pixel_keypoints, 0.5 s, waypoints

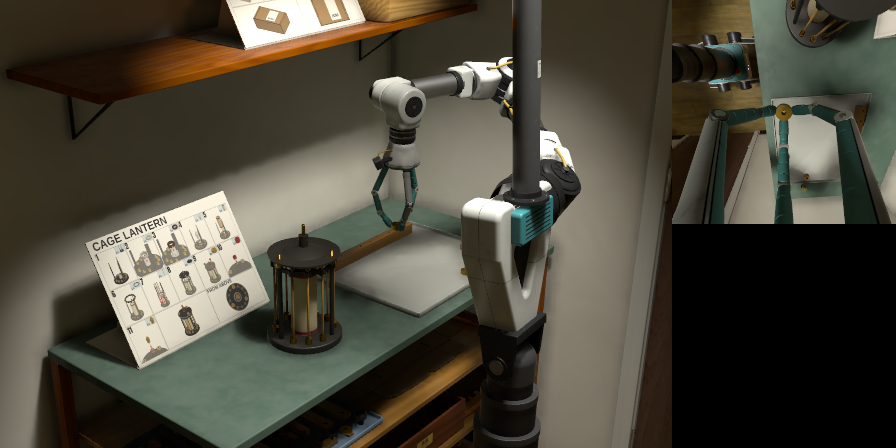R 145 -2 2228, -2 91 40, -28 -39 88, 18, tips 0 -18 199, 16 9 199, -9 5 199. Base. Camera 1108, 0 -92 -38

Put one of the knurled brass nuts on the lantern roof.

R510410462514487467505484457t500509497i487492495m511496496 B500500500
